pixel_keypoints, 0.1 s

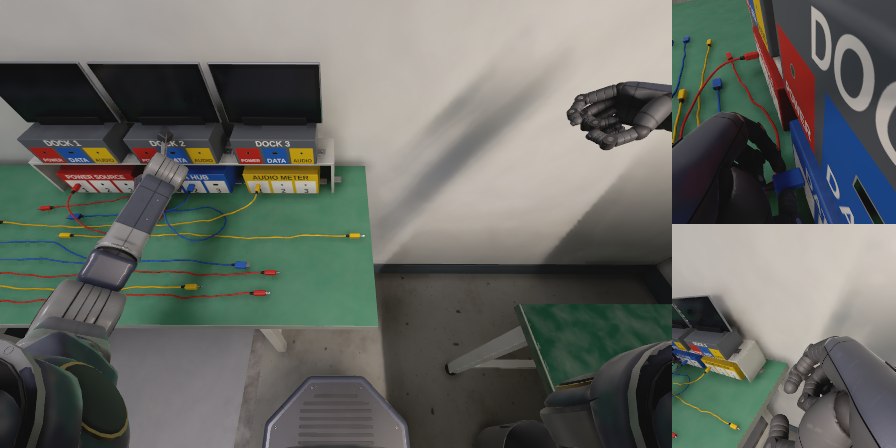R 384 -145 436, -81 46 36, -20 -79 58, 11, tips 17 29 107, 18 66 108, 6 43 74, -10 40 66, -22 39 60. L -484 -97 786, -3 12 99, 100 -2 4, 9, tips 17 -30 107, 18 -62 108, 7 -45 63, -10 -43 56, -22 -42 51. Base. Head 0 54. Camera 1411, 0 -59 -81

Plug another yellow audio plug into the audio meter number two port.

R831291499746373496730354503t500500500i500499500m500500500r500500500l500500500 L304432498335449498328450498t500499500i500499500m500501502r500501502l500501501 B500500500 E499499
